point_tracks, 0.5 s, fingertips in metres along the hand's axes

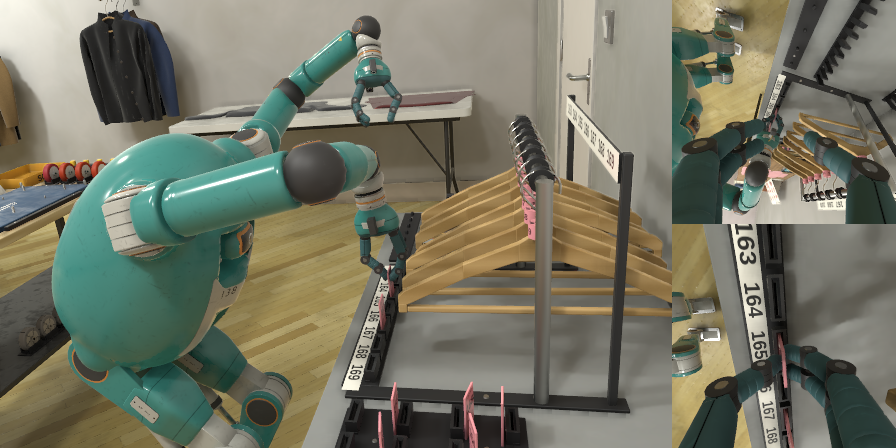R 110 99 1214, 26 92 28, 94 -17 -31, 0, tips 0 -9 145, 12 6 147, -12 7 146. L 101 -255 1419, 11 97 -23, 99 -11 2, 42, tips 0 30 145, 12 -29 147, -12 -29 146. Base. Camera 547, -10 -94 -33
0: (374.4, 217.0, 1.180)
1: (383.8, 271.9, 1.217)
2: (393.2, 270.5, 1.211)
3 thumb: (0.000, -0.009, 0.145)
4 index: (0.012, 0.006, 0.147)
5 middle: (-0.012, 0.007, 0.146)
10: (371.0, 71.2, 1.447)
11: (389.9, 115.3, 1.420)
12: (364.5, 117.9, 1.419)
13 thumb: (0.000, 0.030, 0.145)
14 index: (0.012, -0.029, 0.147)
15 middle: (-0.012, -0.029, 0.146)
base: (0.000, 0.000, 0.000)

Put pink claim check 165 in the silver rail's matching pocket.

0: (374.5, 217.0, 1.180)
1: (380.9, 272.4, 1.219)
2: (396.2, 270.1, 1.209)
3 thumb: (0.000, -0.017, 0.146)
4 index: (0.012, 0.016, 0.147)
5 middle: (-0.012, 0.015, 0.147)
10: (371.2, 71.3, 1.447)
11: (390.0, 115.3, 1.420)
12: (364.7, 118.0, 1.419)
14 index: (0.012, -0.028, 0.147)
